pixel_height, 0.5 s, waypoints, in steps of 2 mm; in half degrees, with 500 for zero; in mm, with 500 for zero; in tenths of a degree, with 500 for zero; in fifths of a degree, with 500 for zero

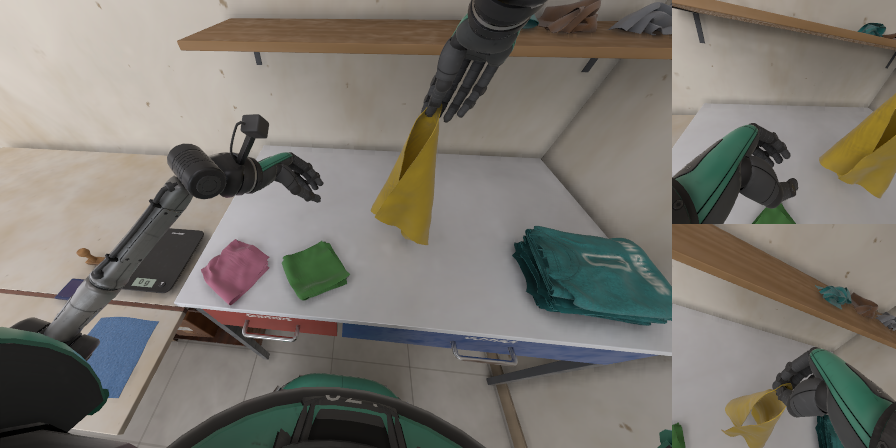R 156 160 378, -16 99 6, 43 1 90, 0, tips 17 49 121, 25 54 125, 4 54 126, -12 48 121, -27 50 110. L -45 313 361, 70 71 2, 2 0 -100, 30, tips 15 -25 124, 21 -69 125, 4 -70 125, -13 -70 122, -28 -72 109. Base. Head 6 46. Camera 1353, -1 76 65, 100 1 0

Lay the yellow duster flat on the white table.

R432109599494510483500t502519489i495485493m501491496r500501500l500500500 L314201508499494488500t500501500i500500500m500500500r500500500l500500500 B500500500
